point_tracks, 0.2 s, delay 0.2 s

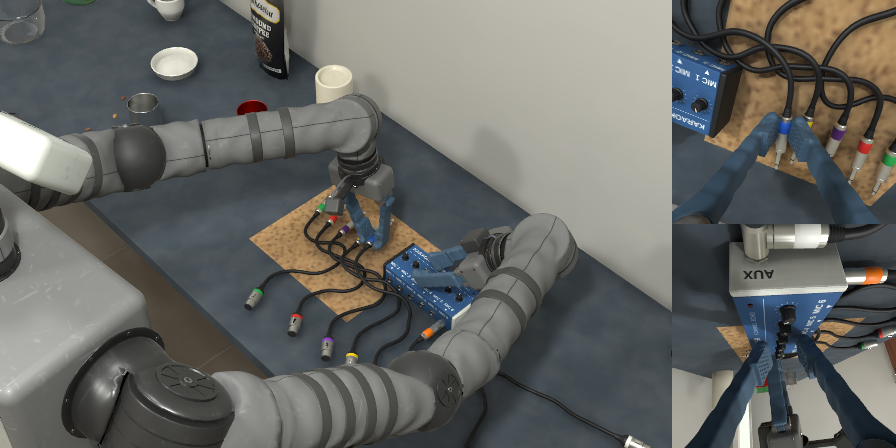R 150 72 1766, -58 16 80, -60 59 -54, 28. L 63 21 1865, 16 70 69, -79 -33 52, 11. Camera 2142, -2 -69 -72
0: (481.2, 258.7, 1.669)
1: (438.0, 259.2, 1.779)
2: (421.2, 277.9, 1.753)
10: (362.4, 183.6, 1.782)
11: (365.3, 232.5, 1.874)
12: (380.4, 238.6, 1.857)

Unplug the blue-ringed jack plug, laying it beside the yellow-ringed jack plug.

0: (478.2, 268.9, 1.682)
1: (435.9, 270.1, 1.792)
2: (419.4, 288.7, 1.766)
10: (363.4, 187.9, 1.789)
11: (363.0, 234.7, 1.884)
12: (384.0, 243.4, 1.861)
